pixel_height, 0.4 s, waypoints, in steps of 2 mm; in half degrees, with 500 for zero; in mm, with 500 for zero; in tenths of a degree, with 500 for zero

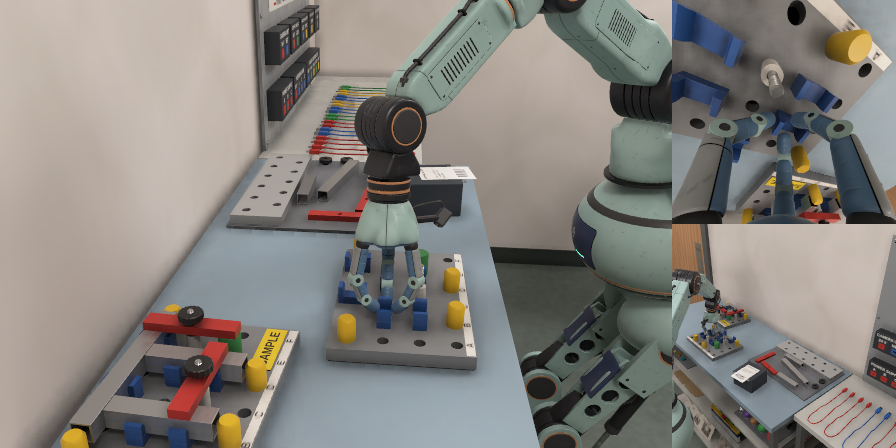R 71 470 776, 0 99 -17, -12 -17 -98, 22, tips 0 -20 147, 16 9 146, -16 9 147. Base. Camera 1370, 0 41 91, 100 0 0

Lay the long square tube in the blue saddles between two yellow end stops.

R385297453500500500504t500500500i503501500m498501500 B500500500
